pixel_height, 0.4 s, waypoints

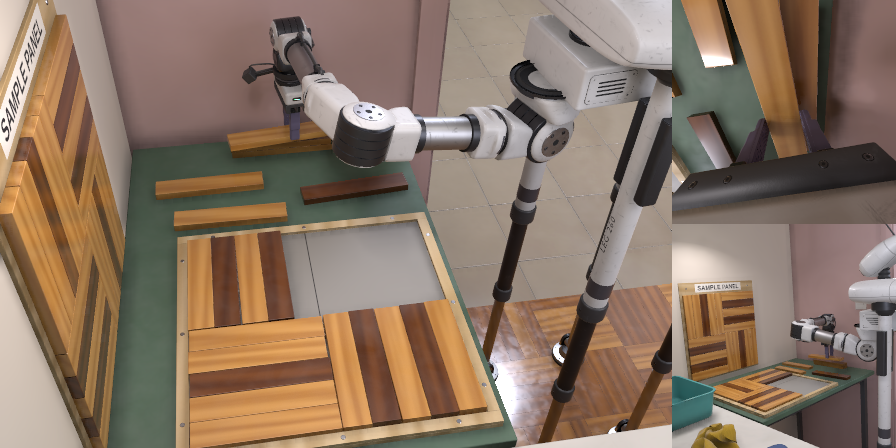R -96 900 1331, -1 100 0, -29 -1 96, 44. Base. Camera 977, 0 67 75, 100 0 0

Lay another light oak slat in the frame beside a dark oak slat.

R295156077500450505491 B500500500
